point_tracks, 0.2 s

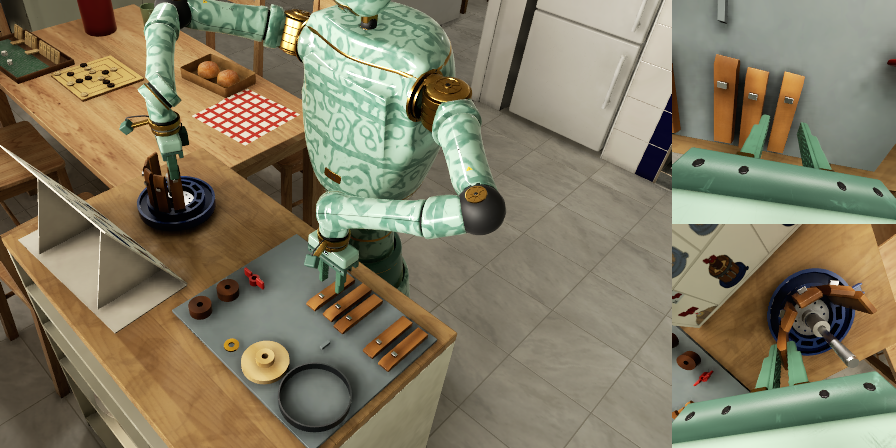R -392 -125 1428, -4 75 66, -38 -63 68, 11. L -10 129 1337, -4 75 66, -71 -49 51, 40. Base. Camera 1033, 4 -75 -66
0: (165.0, 128.6, 1.348)
1: (173.8, 174.7, 1.417)
2: (171.3, 167.5, 1.438)
10: (332.6, 241.5, 1.258)
11: (321.5, 273.2, 1.353)
12: (340.1, 287.4, 1.322)
base: (0.000, 0.000, 0.000)

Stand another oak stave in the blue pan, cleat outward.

0: (164.4, 129.2, 1.353)
1: (173.1, 173.9, 1.425)
2: (171.6, 169.3, 1.439)
10: (332.1, 243.6, 1.261)
11: (320.9, 275.0, 1.356)
12: (339.4, 289.3, 1.326)
